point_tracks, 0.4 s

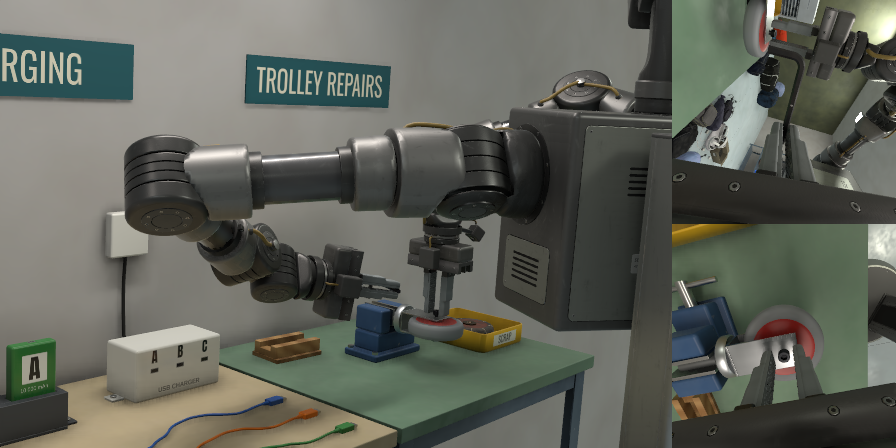R 182 151 1671, -5 99 15, 75 14 -65, 22. L 87 105 1487, 87 15 46, 20 -98 -7, 6. Base. Camera 1352, 6 -99 -15
0: (440.3, 241.2, 1.652)
1: (426.4, 304.2, 1.684)
2: (445.3, 308.8, 1.657)
10: (323.4, 279.0, 1.432)
11: (390.6, 280.2, 1.486)
12: (387.4, 295.7, 1.488)
base: (0.000, 0.000, 0.000)

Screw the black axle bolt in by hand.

0: (440.7, 241.5, 1.653)
1: (430.8, 306.0, 1.675)
2: (441.5, 307.4, 1.668)
10: (352.5, 286.6, 1.423)
11: (419.1, 277.0, 1.476)
12: (419.0, 289.8, 1.477)
